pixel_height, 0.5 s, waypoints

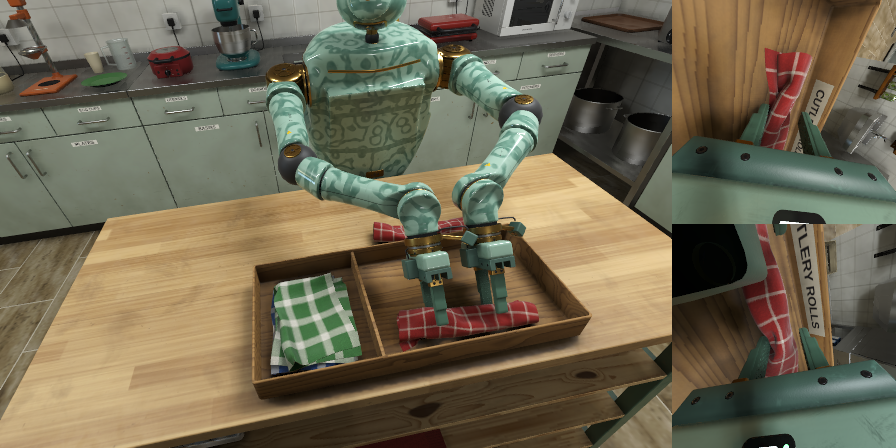R 157 566 407, 13 77 -63, 11 -64 -76, 42. L 270 567 429, 11 77 -63, 12 -64 -76, 42. Base. Camera 606, -4 63 77, 100 6 0

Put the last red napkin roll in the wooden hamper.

R435310045503499501508 L491298045503500501508 B500501500
